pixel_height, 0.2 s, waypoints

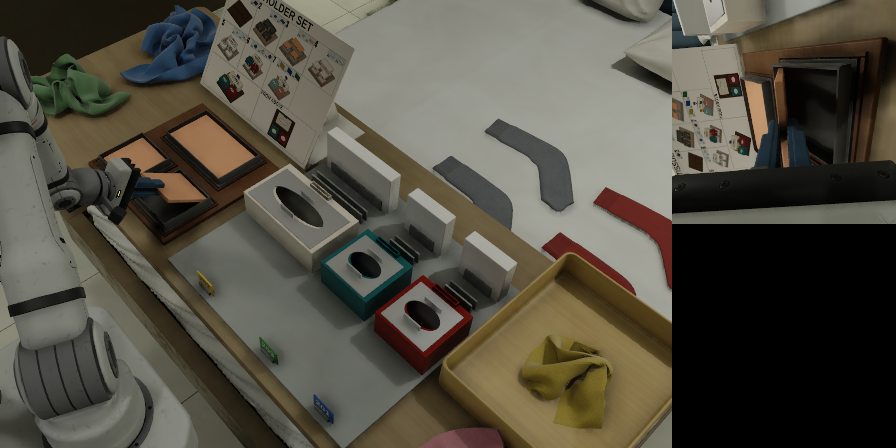R -374 1062 1000, 61 58 55, -43 82 -38, 7. Camera 1145, 0 76 65, 100 0 0

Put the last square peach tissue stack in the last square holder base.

R155187079500500500524
